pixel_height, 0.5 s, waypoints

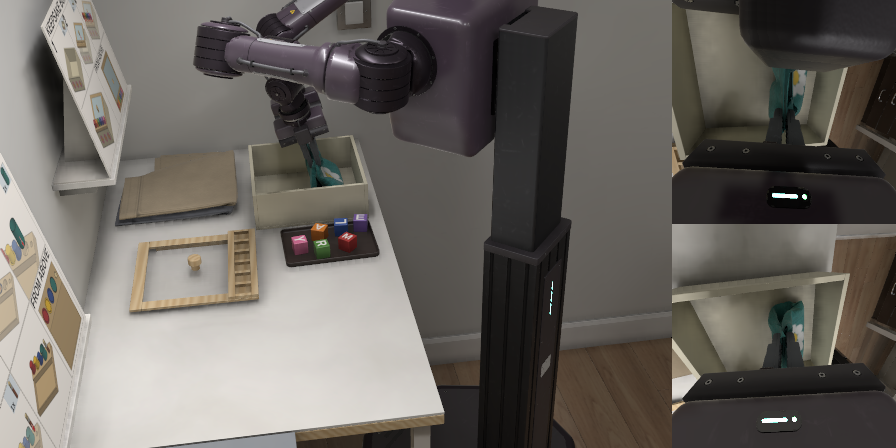R -111 977 1969, 26 96 -7, 96 -25 12, 7. L -99 976 1871, 24 96 14, 96 -25 12, 5. Base. Camera 1096, -3 52 85, 100 5 0

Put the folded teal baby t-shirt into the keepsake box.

R295154087499500504498 L299174087499500504495 B500500500
